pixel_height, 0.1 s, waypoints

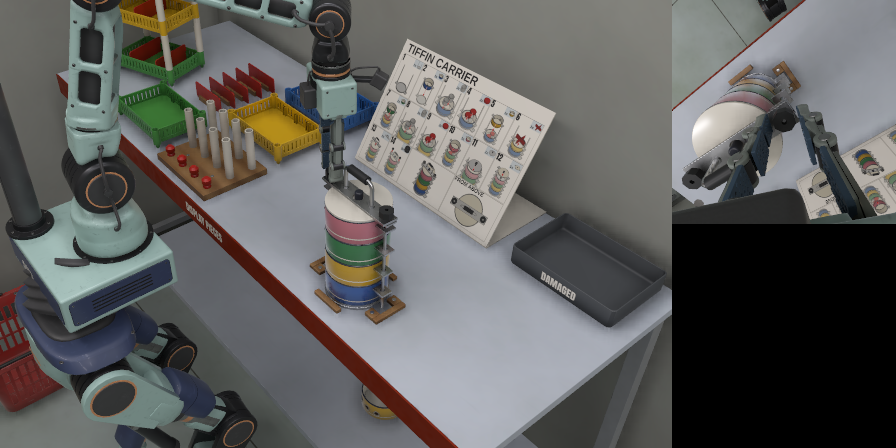R -9 762 1115, 0 100 1, -30 -1 95, 33. Base. Camera 1011, 0 63 78, 100 0 0

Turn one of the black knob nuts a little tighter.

R331142291500500500499 B500499500
